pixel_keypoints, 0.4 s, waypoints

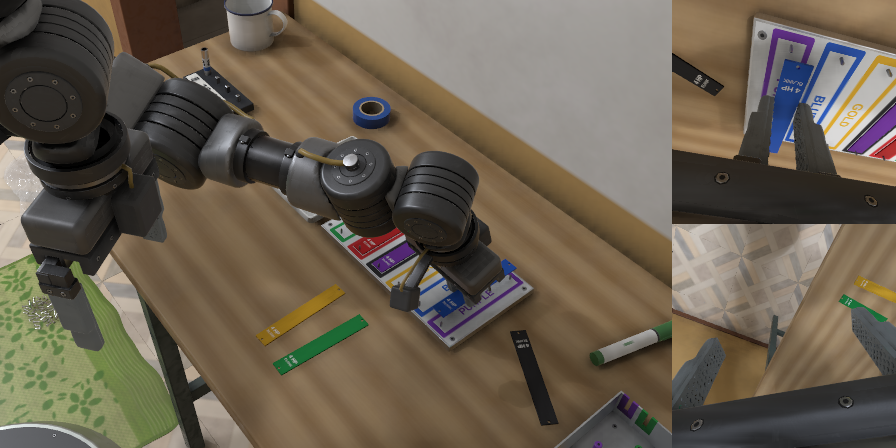R -179 46 614, 0 70 72, 26 -69 67, 110. L 157 79 895, 28 50 82, -61 -57 55, 19. Camera 746, 0 -70 -72

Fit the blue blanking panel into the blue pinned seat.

R252420501 L590505528601568519612583531
